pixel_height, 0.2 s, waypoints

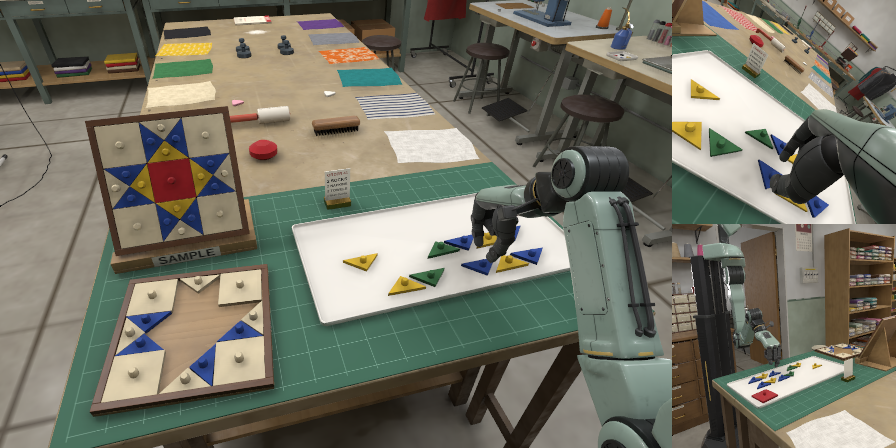R 284 518 576, -1 100 -1, -24 1 97, 12, tips 19 34 149, 20 79 150, 8 52 89, -14 49 79. Base. Camera 583, 0 63 78, 100 0 0

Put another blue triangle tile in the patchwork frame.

R486251050501501499501t500499500i500501499m500500500r500500499 B500500500
